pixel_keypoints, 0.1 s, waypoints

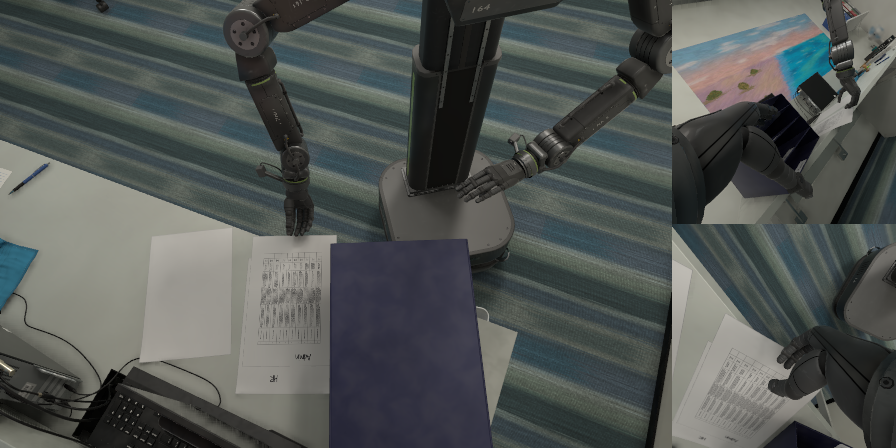R -111 17 1276, -11 99 -4, 18 6 98, 24, tips 12 21 105, 18 58 105, 3 58 106, -11 58 102, -23 60 92. L 315 -68 1191, -57 64 52, 67 0 74, 81, tips 13 11 103, 19 -107 95, 3 -111 99, -12 -107 94, -28 -96 80. Camera 1181, -9 -44 -89

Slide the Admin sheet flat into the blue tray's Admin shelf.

R458424521455492514458496508t500500500m500500500r500500500l500500500 L673400500645456500624453500t500500500i500500500m500501500r500500500l500500501
